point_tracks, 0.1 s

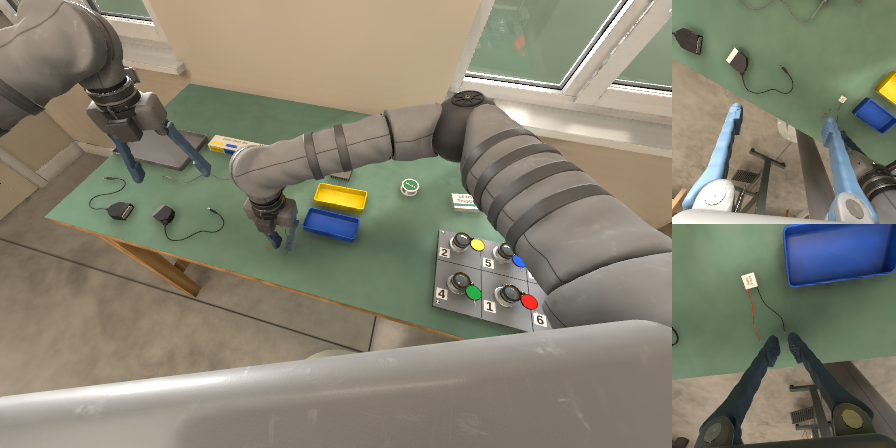R -133 46 656, 0 55 84, 97 20 -14, 14. L -349 -111 560, 0 54 84, 99 -11 7, 124. Camera 633, 0 -55 -84
0: (272.2, 213.9, 0.556)
1: (275.7, 240.1, 0.658)
2: (288.4, 243.0, 0.654)
10: (135.7, 122.2, 0.459)
11: (206.2, 167.8, 0.565)
12: (136.4, 174.1, 0.555)

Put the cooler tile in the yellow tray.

0: (274.4, 217.9, 0.572)
1: (277.5, 242.9, 0.675)
2: (289.9, 245.7, 0.670)
